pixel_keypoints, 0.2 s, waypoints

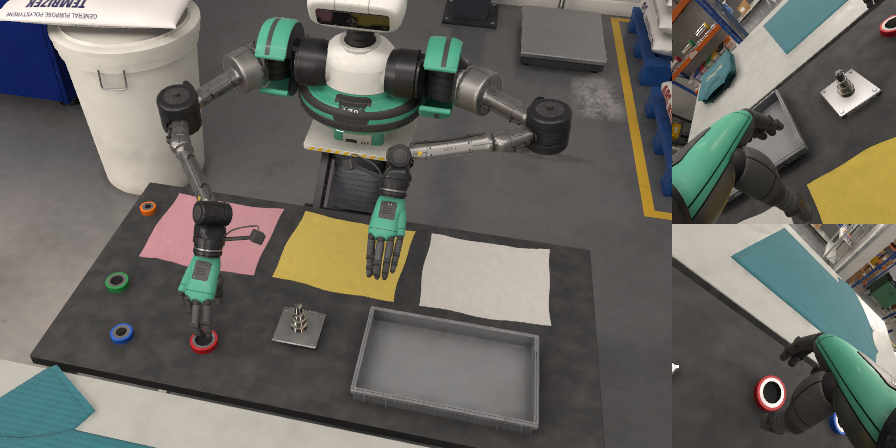R -263 194 1438, -1 74 67, -23 65 -73, 73, tips 15 3 125, 24 91 125, 6 91 126, -10 40 66, -22 39 59. L 91 66 1493, -1 75 67, 24 -65 73, 96, tips 15 12 123, 21 -106 124, 4 -106 125, -13 -107 122, -28 -104 102. Base. Camera 1193, 1 -74 -67

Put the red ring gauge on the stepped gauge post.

R360582502377614504359667501t500499500i500501500m500501500r500500500l500500500 L543483500545519500535572500 B500499500
